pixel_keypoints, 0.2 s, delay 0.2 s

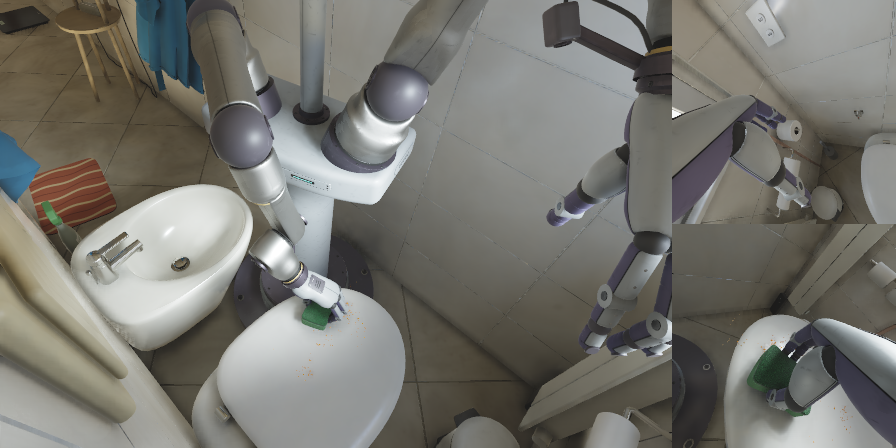R -35 212 1000, -6 63 77, 97 22 -11, 47, tips 17 17 137, 25 81 138, 5 82 138, -14 77 134. L 215 40 341, -6 63 78, 5 -78 63, 106, tips 17 12 136, 28 -115 137, 6 -116 138, -18 -116 134. Camera 1380, 6 -62 -78

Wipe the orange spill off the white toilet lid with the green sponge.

R508590499495622498514629500t500510499i500497500m500499499r500498500 L846417500
